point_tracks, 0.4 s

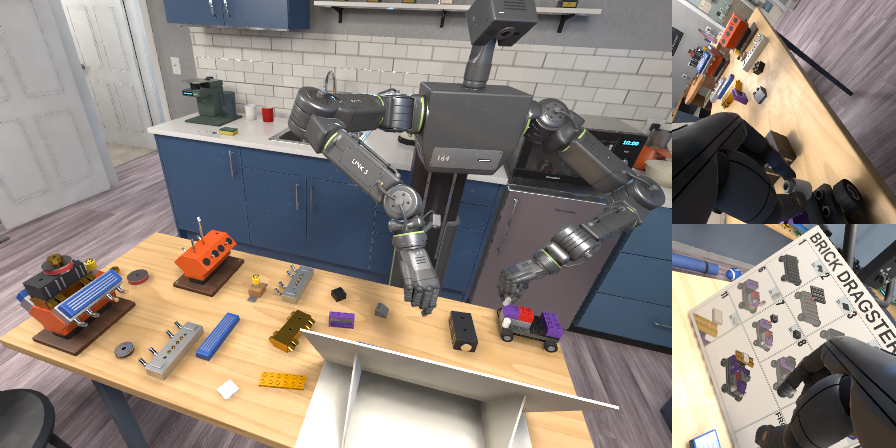R 165 158 660, -4 86 51, 30 50 -81, 18, tips 13 18 105, 13 60 105, 6 36 62, -9 34 55, -18 33 50. L 439 190 851, -11 94 32, 98 15 -11, 5, tips 13 -26 104, 14 -49 105, 6 -38 53, -9 -35 47, -18 -35 43. Base. Camera 1508, 4 -86 -51
0: (429.2, 253.6, 0.598)
1: (413.5, 296.2, 0.675)
2: (423.1, 309.4, 0.645)
3: (0.013, 0.018, 0.105)
4: (0.013, 0.060, 0.105)
5: (0.006, 0.036, 0.062)
6: (-0.009, 0.034, 0.055)
7: (-0.018, 0.033, 0.050)
10: (520.2, 254.4, 0.812)
11: (511.7, 298.0, 0.849)
12: (501.7, 296.4, 0.852)
13: (0.013, -0.026, 0.104)
14: (0.014, -0.049, 0.105)
15: (0.006, -0.038, 0.053)
16: (-0.009, -0.035, 0.047)
17: (-0.018, -0.035, 0.043)
base: (0.000, 0.000, 0.000)

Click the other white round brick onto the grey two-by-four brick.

0: (429.2, 253.7, 0.598)
1: (413.4, 296.3, 0.675)
2: (423.0, 309.5, 0.644)
6: (-0.009, 0.034, 0.056)
7: (-0.017, 0.033, 0.049)
10: (517.7, 261.2, 0.819)
11: (508.5, 303.9, 0.857)
12: (500.4, 302.6, 0.859)
13: (0.014, -0.037, 0.100)
14: (0.015, -0.039, 0.102)
15: (0.006, -0.037, 0.054)
